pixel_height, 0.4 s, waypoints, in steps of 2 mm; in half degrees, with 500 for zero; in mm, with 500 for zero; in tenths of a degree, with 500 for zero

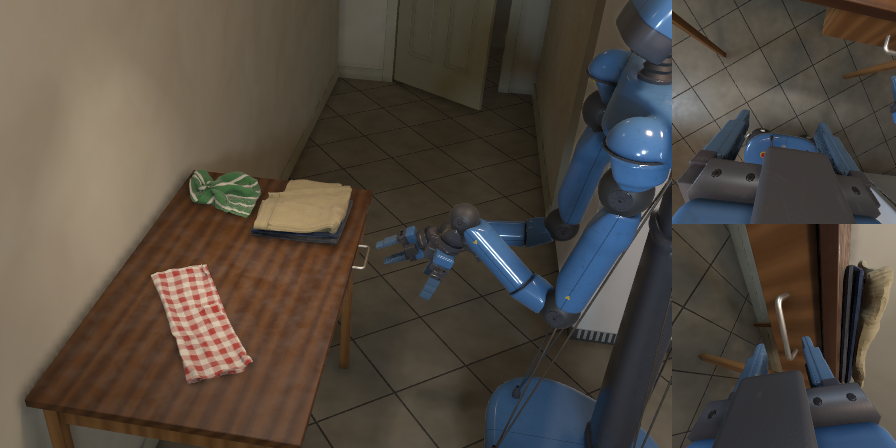R 185 1297 1871, -87 47 15, -46 -88 9, 50. L 275 1164 1545, -30 95 6, 20 0 98, 94. Base. Camera 2041, 1 54 84, 100 -3 0

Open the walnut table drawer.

R367256360499500485485 L427281438
